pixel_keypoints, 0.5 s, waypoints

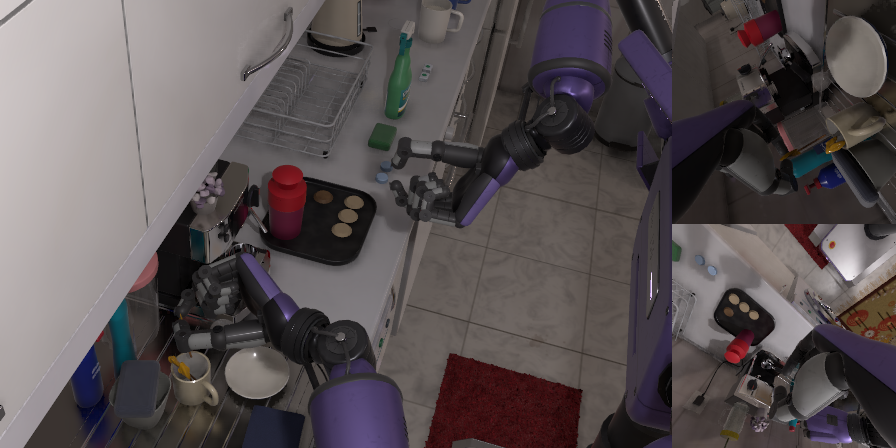R 106 -94 1565, -99 -10 13, 0 81 59, 12, tips 29 55 196, 30 110 198, 11 76 130, -17 70 116, -37 69 104. L -281 163 1421, -99 14 6, 5 68 -73, 2, tips 29 -61 195, 32 -100 198, 11 -78 110, -17 -74 98, -38 -73 89. Camera 1308, 8 -73 -68

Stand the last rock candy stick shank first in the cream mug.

R616434500554413499554438501t500500500i500500501m500500500r500499500l500500500 L417661535351676531352665529t500494498i501506498m500501500r500500499l501500500
